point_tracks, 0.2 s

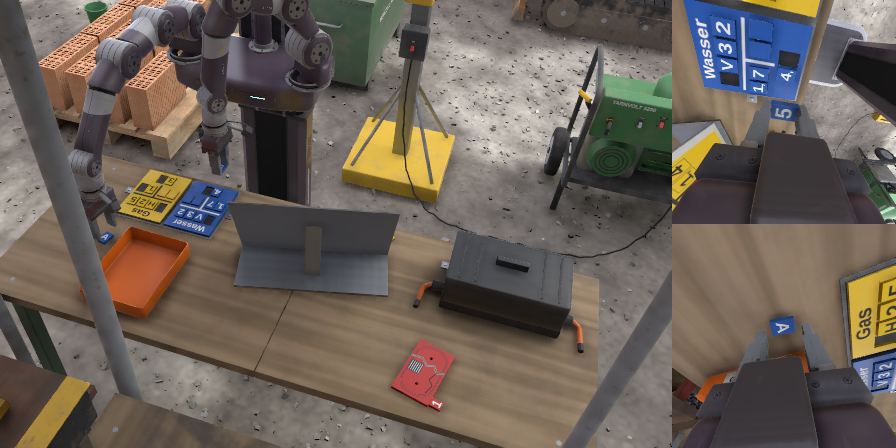R -630 11 1718, -5 71 70, 47 -60 65, 50. L -329 -166 1805, -3 71 70, 32 -66 68, 37. Base. Camera 1270, 5 -72 -69
0: (93.0, 194.0, 1.634)
1: (93.4, 234.9, 1.696)
2: (111.6, 219.3, 1.741)
10: (215.0, 130.3, 1.720)
11: (223.7, 158.8, 1.824)
12: (215.0, 170.7, 1.785)
base: (0.000, 0.000, 0.000)

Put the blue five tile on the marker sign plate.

0: (93.0, 193.9, 1.634)
1: (93.4, 234.9, 1.695)
2: (111.6, 219.3, 1.741)
10: (206.4, 139.9, 1.755)
11: (214.0, 168.5, 1.855)
12: (206.9, 178.0, 1.824)
